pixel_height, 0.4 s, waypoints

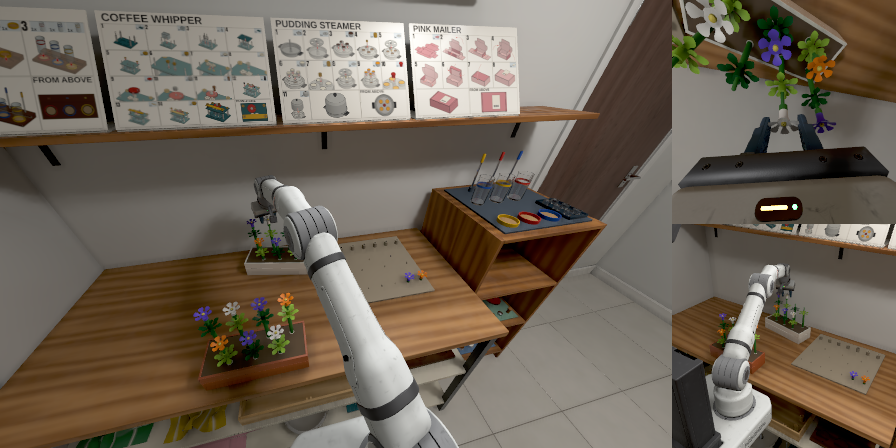R -290 518 799, -24 87 44, -86 2 -51, 38. Base. Camera 765, 0 56 83, 100 0 0

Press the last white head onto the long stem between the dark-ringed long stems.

R267219240500499500462 B500500500
